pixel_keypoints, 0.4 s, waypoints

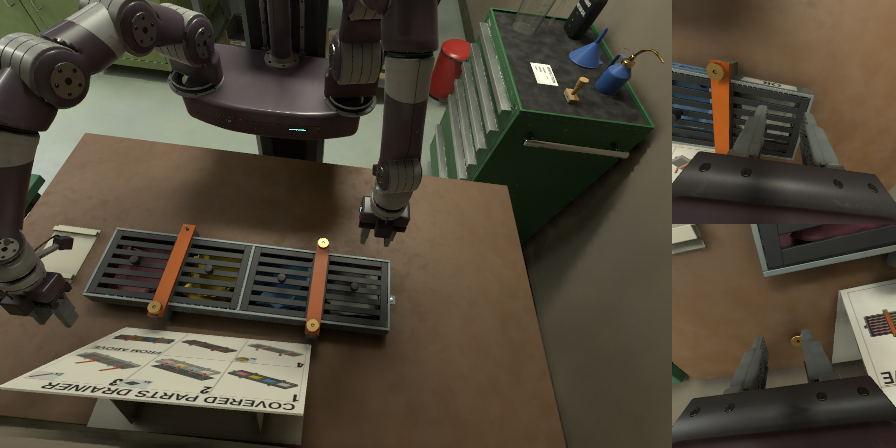R -560 186 679, -10 72 68, 99 12 2, 42. L 88 31 764, -8 53 85, 99 11 3, 42. Base. Camera 812, 8 -53 -85

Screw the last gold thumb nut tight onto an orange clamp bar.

R196635502 L549474500 B500500500
